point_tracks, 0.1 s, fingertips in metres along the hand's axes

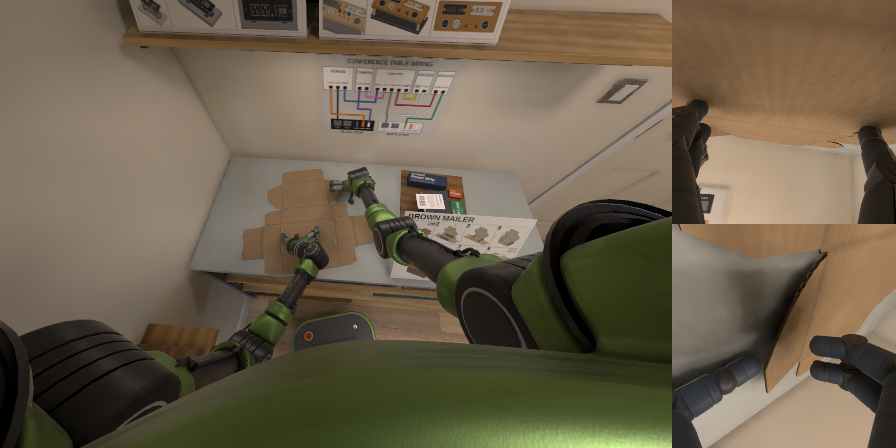R 2 -168 1079, -63 1 78, -78 -5 -63, 38, tips 0 -27 128, 12 28 131, -12 28 131. L -152 39 968, -6 -36 93, -99 14 -1, 126, tips 0 77 145, 12 -74 146, -12 -74 147. Base. Camera 893, 0 -47 -88
0: (352.6, 184.4, 0.985)
1: (340.0, 189.0, 1.097)
2: (330.7, 187.3, 1.060)
3 thumb: (0.000, -0.027, 0.128)
4 index: (0.012, 0.028, 0.131)
5 middle: (-0.012, 0.028, 0.131)
10: (297.2, 244.5, 0.856)
11: (283.1, 234.5, 0.967)
12: (316.6, 229.6, 0.969)
13 thumb: (0.000, 0.077, 0.145)
14 index: (0.012, -0.074, 0.146)
15 middle: (-0.012, -0.074, 0.147)
base: (0.000, 0.000, 0.000)

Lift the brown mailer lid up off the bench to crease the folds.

0: (346.2, 185.8, 0.988)
1: (334.4, 190.4, 1.100)
2: (324.4, 188.5, 1.061)
3 thumb: (0.000, -0.030, 0.130)
10: (297.4, 245.9, 0.867)
11: (283.6, 236.5, 0.979)
12: (316.6, 231.5, 0.980)
13 thumb: (0.000, 0.075, 0.146)
